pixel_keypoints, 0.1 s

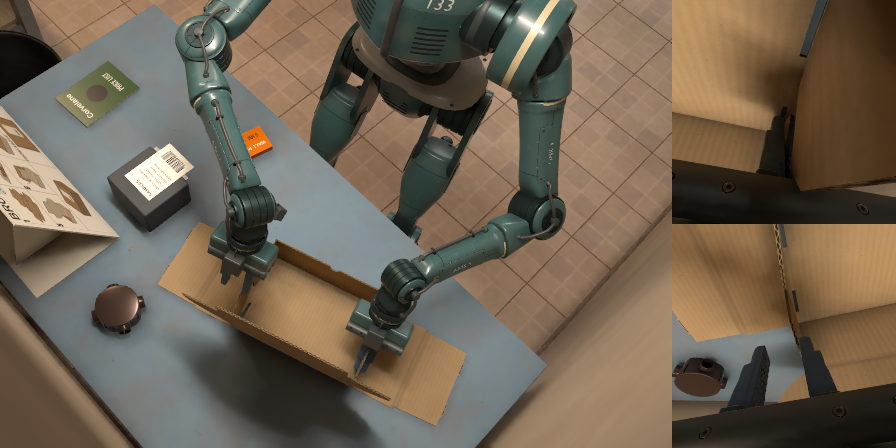R -181 106 1326, -22 64 74, 90 43 -10, 32. L 50 263 1373, -32 79 53, 89 44 -11, 2. Base. Camera 1359, 9 -44 -89

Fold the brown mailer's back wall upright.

R413545519392596517416613517 L548641510529711509521705508 B500500500
